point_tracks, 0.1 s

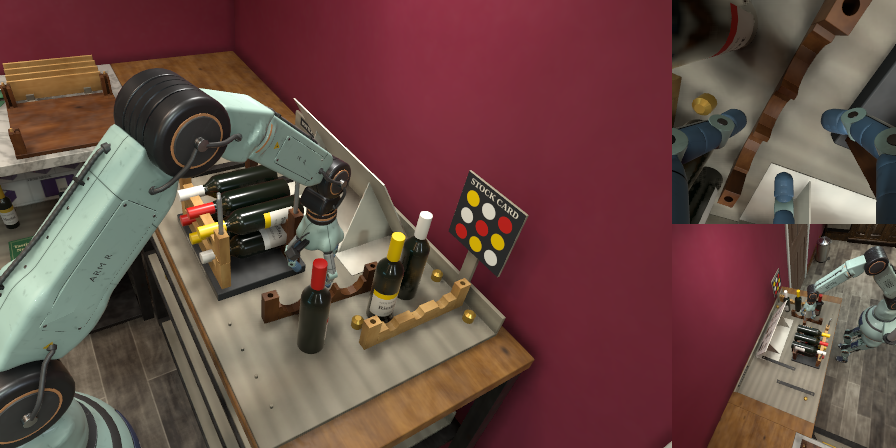R -39 95 1036, -7 74 67, -43 -63 65, 69, tips 0 -43 146, 37 21 147, -37 21 146. Base. Camera 868, 11 -75 -65
0: (319.7, 226.1, 0.956)
1: (325.6, 282.0, 1.007)
2: (308.8, 253.4, 1.065)
3: (0.000, -0.043, 0.146)
4: (0.037, 0.021, 0.147)
5: (-0.037, 0.021, 0.146)
base: (0.000, 0.000, 0.000)

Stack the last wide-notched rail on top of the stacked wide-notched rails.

0: (317.4, 236.4, 0.972)
1: (321.4, 291.7, 1.021)
2: (304.6, 263.1, 1.079)
3: (0.000, -0.042, 0.146)
